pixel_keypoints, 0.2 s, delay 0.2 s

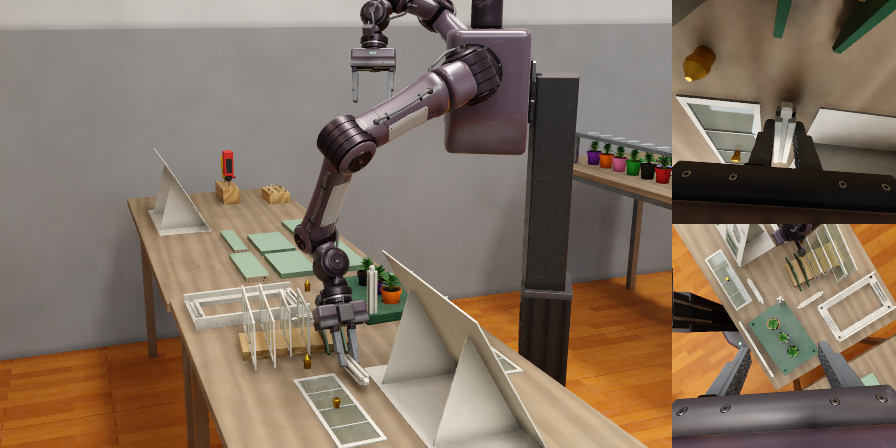R 91 -318 1942, -4 100 -8, -99 -3 13, 74. L 27 289 1643, 18 96 -23, 93 -10 34, 19. Base. Camera 732, -1 -97 -26

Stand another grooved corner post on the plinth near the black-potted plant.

R537240500554310500517310500 L502575513515656519506658523 B500500500
